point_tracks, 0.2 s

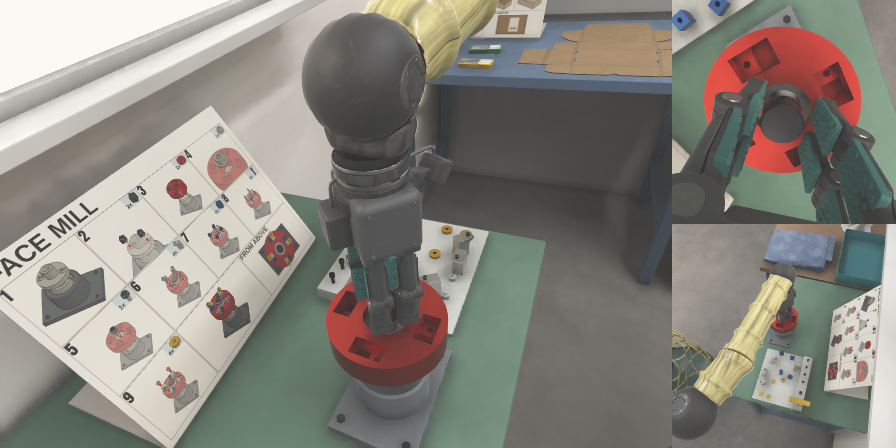R 51 76 451, 14 78 61, 29 56 -78, 39. Base. Camera 522, -14 -78 -61
0: (374.2, 202.6, 0.378)
1: (373.5, 277.1, 0.474)
2: (395.0, 315.7, 0.429)
base: (0.000, 0.000, 0.000)

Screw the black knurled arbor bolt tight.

0: (373.9, 202.3, 0.379)
1: (379.9, 288.7, 0.460)
2: (387.2, 301.8, 0.444)
